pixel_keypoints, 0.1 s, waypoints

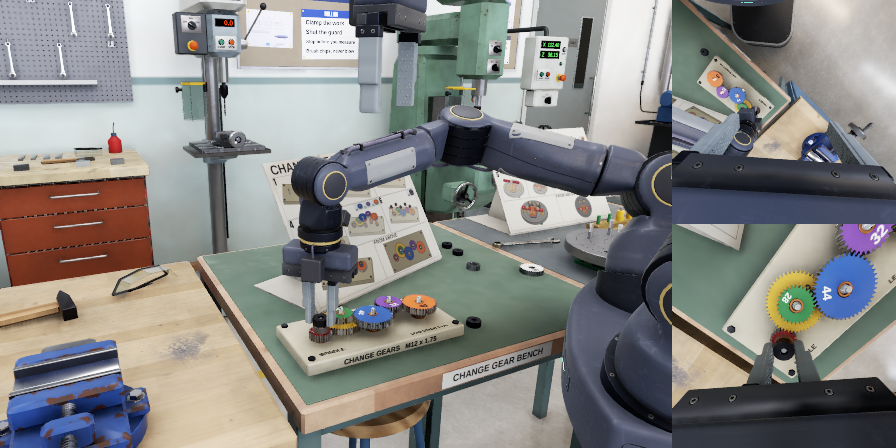R -25 149 837, 0 96 29, 95 9 -29, 25. L 60 -142 584, -1 96 29, -42 26 -87, 110. Base. Camera 449, 1 -96 -29

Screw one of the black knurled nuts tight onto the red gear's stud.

R483531501480633501489639500 L556143499531316499569308499 B500500500
